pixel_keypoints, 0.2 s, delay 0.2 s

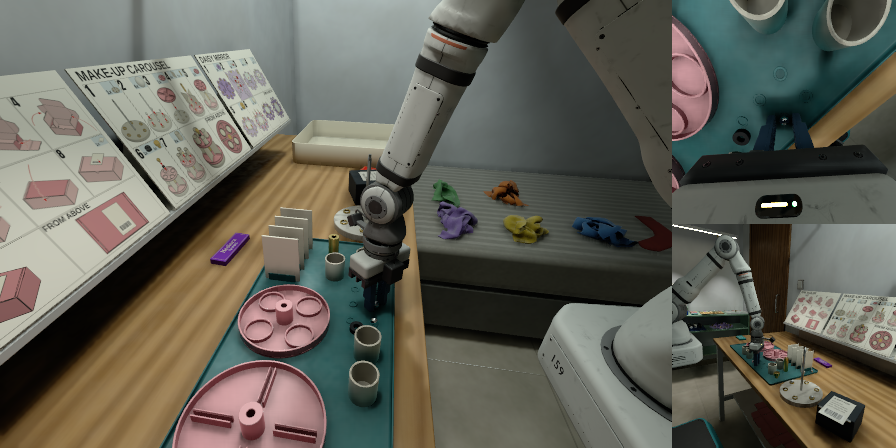R 79 153 669, -3 87 50, 81 -28 52, 23. Camera 483, 2 -87 -50

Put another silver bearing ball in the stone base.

R544539500534617509542610491
